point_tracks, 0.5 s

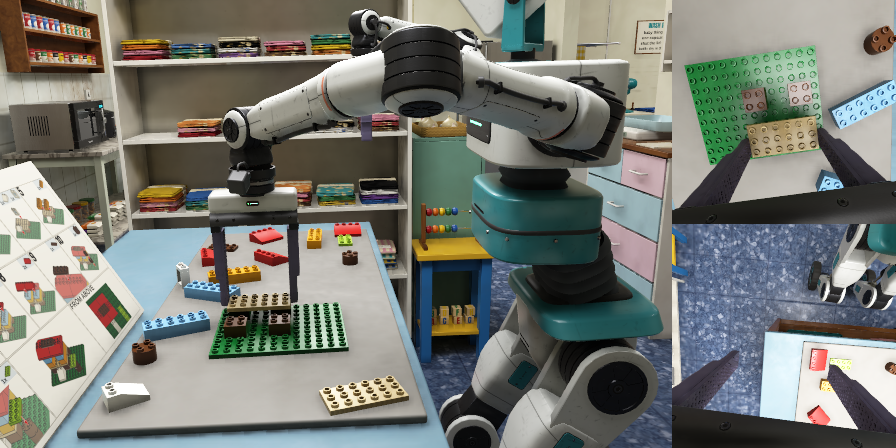R 75 -225 1442, 3 97 25, -3 25 -97, 128. L -119 111 908, 2 97 25, -100 4 -6, 95. Base. Camera 1222, -3 -97 -25
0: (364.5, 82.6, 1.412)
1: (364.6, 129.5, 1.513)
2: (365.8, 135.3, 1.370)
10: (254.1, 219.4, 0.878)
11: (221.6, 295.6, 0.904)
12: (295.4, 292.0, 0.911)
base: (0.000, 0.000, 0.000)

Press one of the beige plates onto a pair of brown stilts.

0: (363.7, 82.9, 1.412)
1: (363.9, 129.8, 1.513)
2: (365.1, 135.6, 1.370)
10: (254.0, 222.1, 0.878)
11: (225.3, 298.2, 0.905)
12: (292.7, 294.5, 0.911)
